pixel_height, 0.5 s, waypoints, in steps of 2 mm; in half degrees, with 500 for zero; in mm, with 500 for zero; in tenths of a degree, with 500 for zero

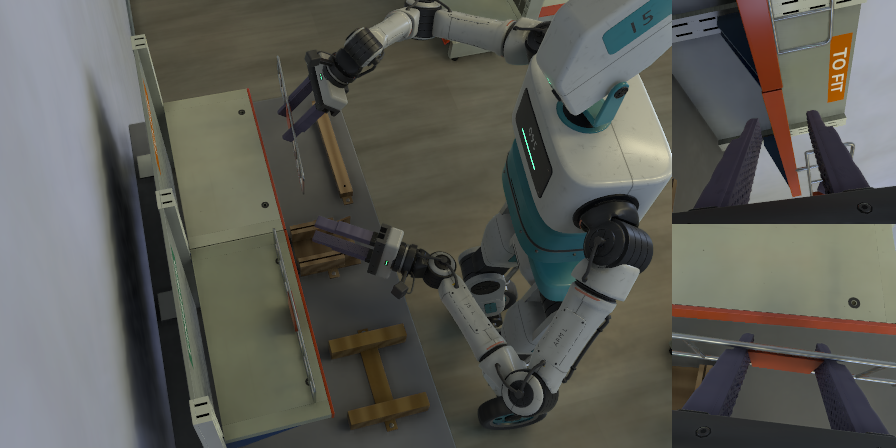R -78 1273 1037, -61 79 -12, -19 0 98, 60. L -2 1323 795, -95 -8 31, 9 -100 2, 46. Base. Camera 2341, 2 85 52, 100 -2 0

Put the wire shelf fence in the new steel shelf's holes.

R252127561500493501490 L320231509500500500500 B500500500
